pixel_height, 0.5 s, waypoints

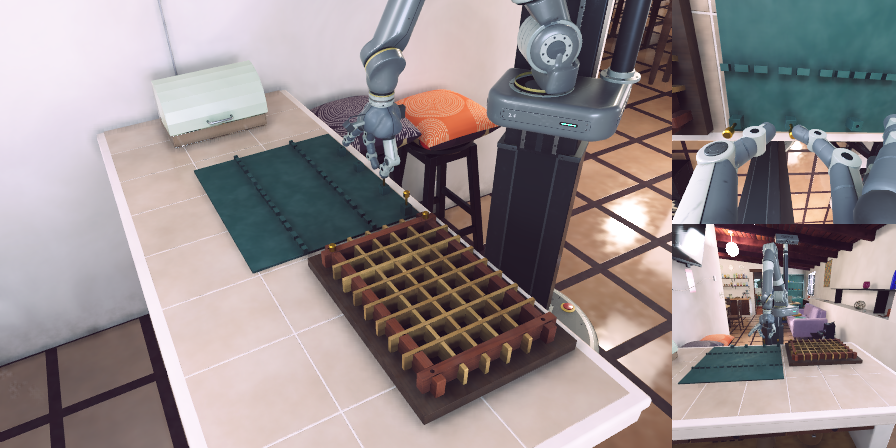R 69 683 1209, -3 100 6, -45 -7 89, 22, tips 0 -24 176, 30 125 157, 0 21 178, -30 124 157. Base. Camera 794, -4 58 81, 100 6 0

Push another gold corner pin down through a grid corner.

R383161102500500499501t500500499i500500501m500500500r500500500 B500500500
